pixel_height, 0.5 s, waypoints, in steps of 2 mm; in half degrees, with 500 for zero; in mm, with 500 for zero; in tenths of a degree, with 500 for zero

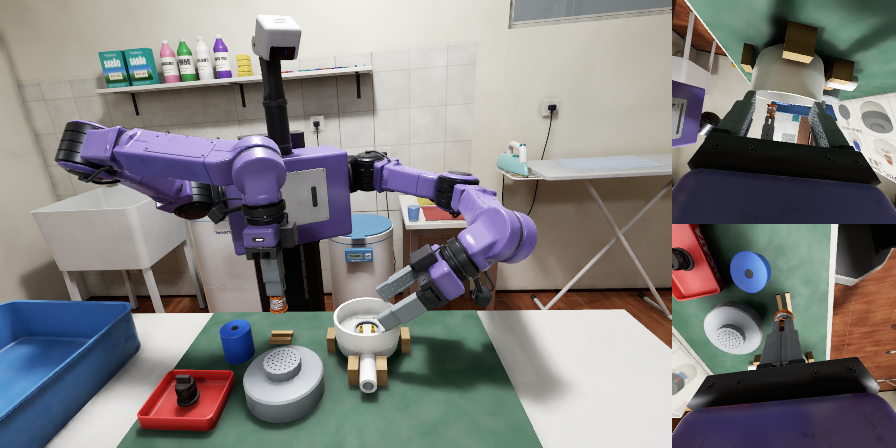R -126 299 540, 0 100 0, 9 0 100, 5. L 60 327 506, -82 57 8, -9 1 -100, 75. Base. Camera 1281, -2 33 94, 100 7 0

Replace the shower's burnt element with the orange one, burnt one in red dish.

R337274505500500500495 L386306475499500499500 B500500500
